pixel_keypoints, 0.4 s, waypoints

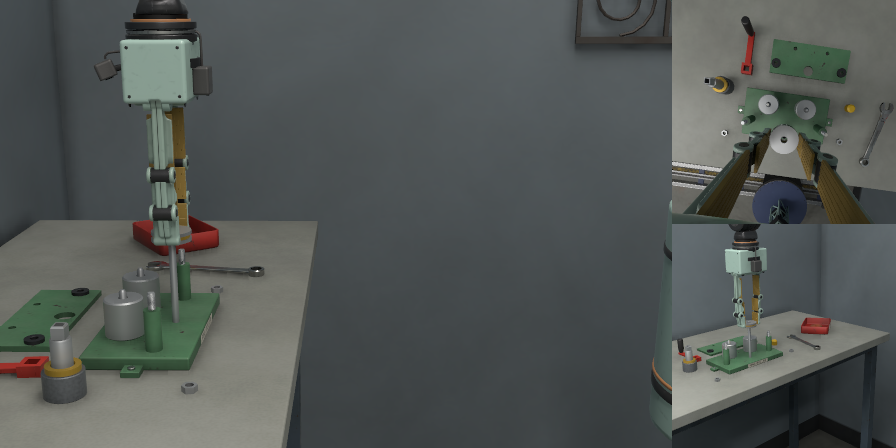R -222 -4 1139, 0 97 25, 1 -25 97, 52. Base. Camera 440, 0 -97 -25

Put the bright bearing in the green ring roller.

R332370501331510506341493497 B500500500
